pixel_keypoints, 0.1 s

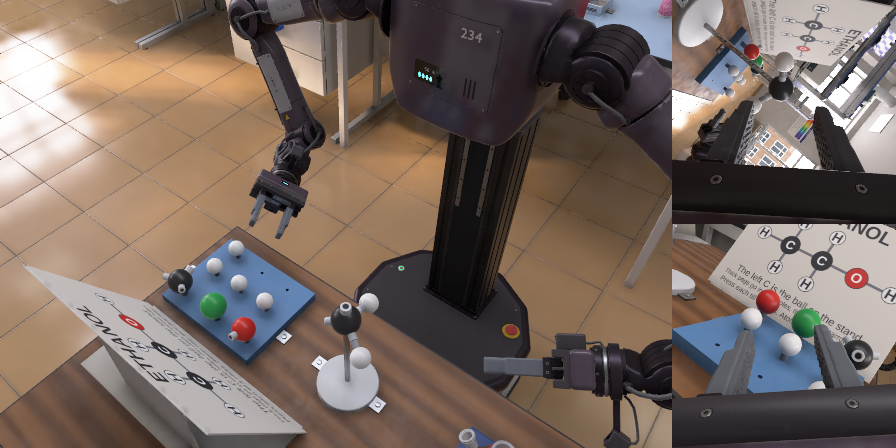R -138 4 1157, -19 71 -68, -88 -43 -21, 48. L 217 192 780, -92 4 38, -38 -23 -90, 47. Base. Camera 1653, -3 -69 -72

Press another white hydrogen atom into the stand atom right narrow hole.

R430431515431502522398488530 L754716500655709500661710500
